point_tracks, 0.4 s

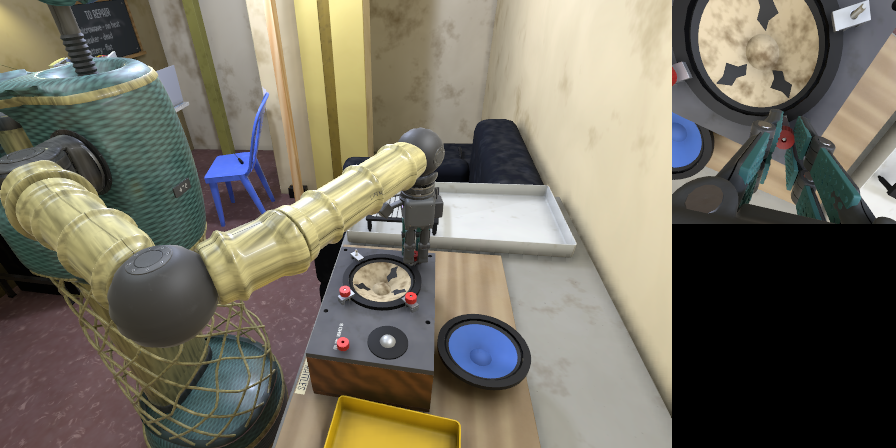R 171 60 817, 8 83 55, 1 -56 83, 15. Base. Camera 1551, -8 -83 -56
0: (416.0, 203.0, 0.751)
1: (415.0, 255.7, 0.802)
2: (412.4, 245.6, 0.832)
base: (0.000, 0.000, 0.000)

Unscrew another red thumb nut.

0: (416.0, 203.0, 0.751)
1: (415.3, 257.3, 0.798)
2: (412.1, 244.0, 0.837)
